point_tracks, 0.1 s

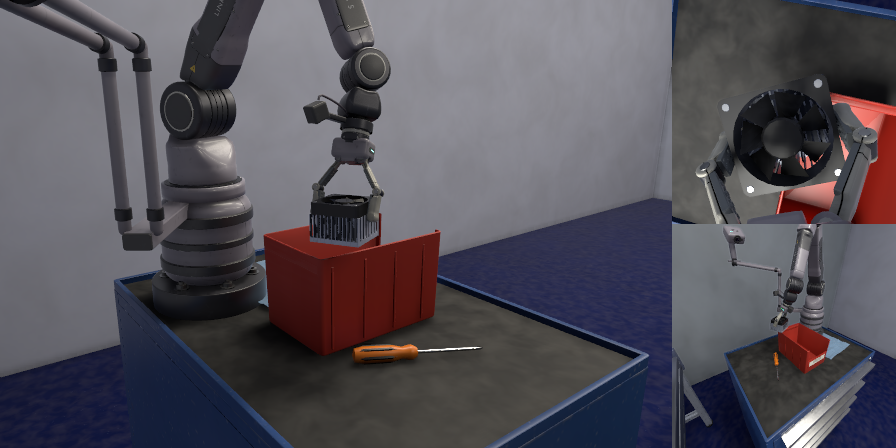R 11 -15 776, -15 99 -8, -89 -10 45, 72. Camera 404, -1 -97 -26
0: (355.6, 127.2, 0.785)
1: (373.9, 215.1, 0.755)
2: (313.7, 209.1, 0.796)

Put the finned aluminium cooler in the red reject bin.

0: (349.2, 125.2, 0.830)
1: (356.7, 208.6, 0.802)
2: (310.5, 201.5, 0.849)
